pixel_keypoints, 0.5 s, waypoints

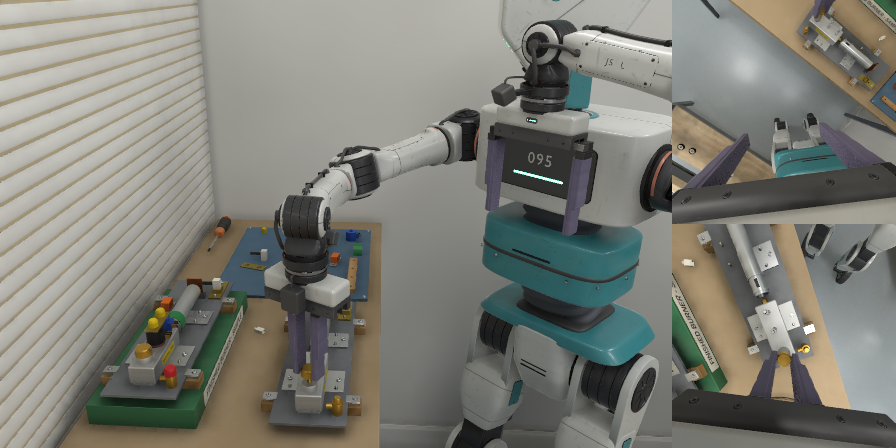R -44 230 970, 1 93 37, 84 20 -51, 25. L 304 -16 953, 0 93 37, -65 -28 71, 128. Base. Camera 664, 0 -93 -37

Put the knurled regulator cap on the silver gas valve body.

R471623504467717497477724510 L700372500 B500500500
